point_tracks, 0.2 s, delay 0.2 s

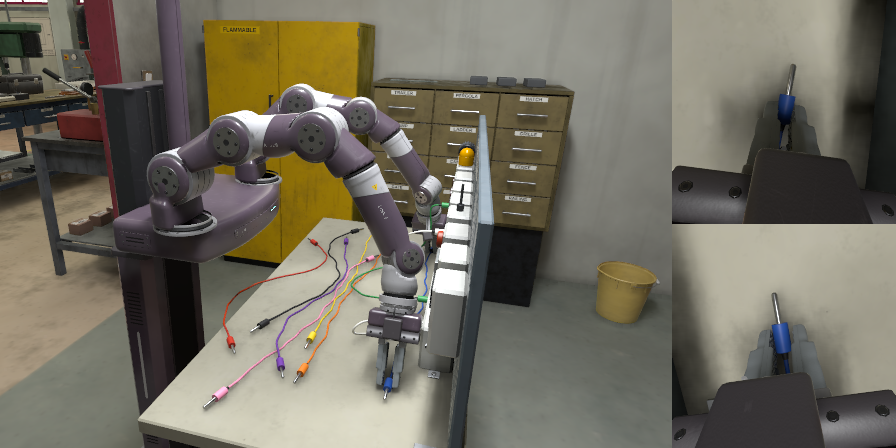R 97 284 896, -13 99 -4, -96 -11 24, 18. L 291 72 1478, 19 74 65, 92 11 -39, 13. Base. Camera 591, 2 -94 -35
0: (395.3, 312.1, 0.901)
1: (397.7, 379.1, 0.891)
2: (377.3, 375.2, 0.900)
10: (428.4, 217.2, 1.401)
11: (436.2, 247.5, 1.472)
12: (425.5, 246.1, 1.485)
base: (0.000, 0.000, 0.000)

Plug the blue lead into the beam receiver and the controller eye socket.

0: (394.8, 312.4, 0.901)
1: (392.8, 378.6, 0.894)
2: (382.0, 376.6, 0.899)
10: (428.3, 217.4, 1.401)
11: (434.1, 247.3, 1.475)
12: (427.5, 246.5, 1.482)
